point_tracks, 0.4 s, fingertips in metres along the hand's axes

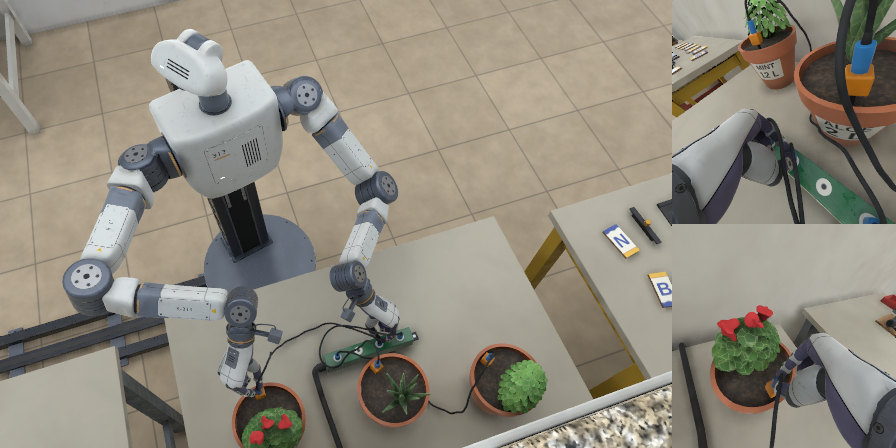R -187 382 1306, 31 62 72, -52 74 -42, 0, tips 17 37 124, 17 54 125, 7 44 65, -10 42 58, -21 41 52. L 118 304 1498, -6 76 65, -98 -17 11, 0, tips 17 -42 119, 17 -57 121, 7 -43 72, -10 -40 64, -21 -39 57. Base. Camera 1540, -1 -49 -87
0: (231.8, 364.2, 1.220)
1: (257.0, 383.3, 1.310)
2: (252.0, 390.8, 1.302)
3 thumb: (0.017, 0.037, 0.124)
4 index: (0.017, 0.054, 0.125)
5 middle: (0.007, 0.044, 0.065)
6 ring: (-0.010, 0.042, 0.058)
7 little: (-0.021, 0.041, 0.052)
10: (384.5, 307.5, 1.420)
11: (375.5, 336.3, 1.500)
12: (382.9, 337.8, 1.497)
13 thumb: (0.017, -0.042, 0.119)
14 index: (0.017, -0.057, 0.121)
15 middle: (0.007, -0.043, 0.072)
16 ring: (-0.010, -0.040, 0.064)
17 little: (-0.021, -0.039, 0.057)
base: (0.000, 0.000, 0.000)

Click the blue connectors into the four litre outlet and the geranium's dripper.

0: (232.8, 365.9, 1.222)
1: (257.6, 384.2, 1.313)
2: (252.7, 391.7, 1.305)
3 thumb: (0.015, 0.045, 0.122)
4 index: (0.018, 0.047, 0.123)
5 middle: (0.007, 0.044, 0.067)
6 ring: (-0.010, 0.042, 0.059)
7 little: (-0.021, 0.041, 0.053)
10: (384.3, 308.0, 1.416)
11: (375.3, 336.8, 1.496)
12: (382.8, 338.2, 1.494)
13 thumb: (0.016, -0.041, 0.121)
14 index: (0.016, -0.058, 0.123)
15 middle: (0.007, -0.044, 0.067)
16 ring: (-0.010, -0.040, 0.059)
17 little: (-0.021, -0.040, 0.054)
